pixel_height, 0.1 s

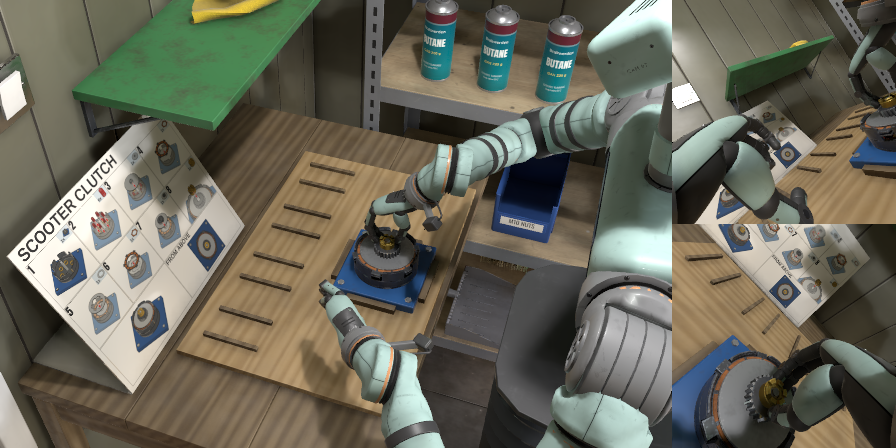R 87 945 979, 0 100 -1, -91 1 41, 20, tips 5 22 103, 20 58 105, 5 53 104. L -1 927 793, -15 76 63, 55 60 -59, 33, tips 13 -8 92, 13 -70 92, 6 -37 62. Base. Camera 1043, 0 68 73, 100 0 0

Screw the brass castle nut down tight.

R386238098500499499510t505495500i500505500m500509500 L336312116500500500501t500501500i500500500m500500500 B500500500
